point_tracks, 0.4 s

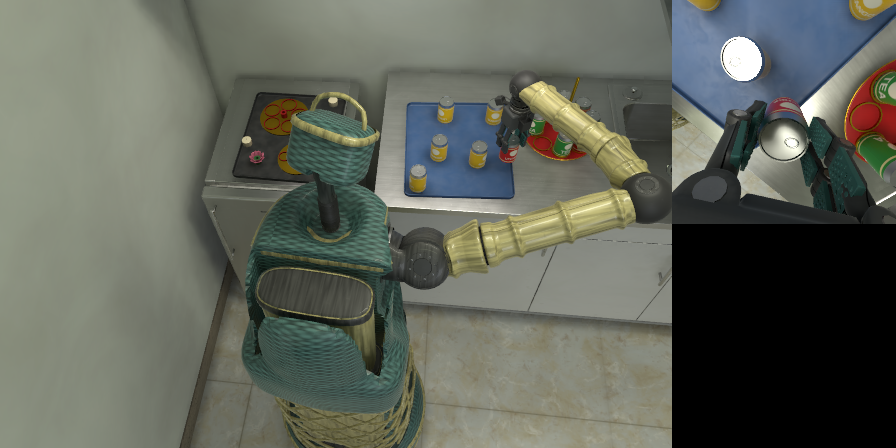R 543 -256 1875, 7 55 83, 92 -36 16, 50. Base. Camera 1602, -8 -55 -83
0: (517.3, 112.9, 1.775)
1: (500.3, 144.0, 1.869)
2: (520.2, 136.4, 1.880)
base: (0.000, 0.000, 0.000)

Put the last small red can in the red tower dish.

0: (543.7, 95.5, 1.789)
1: (528.0, 127.7, 1.882)
2: (542.9, 119.2, 1.896)
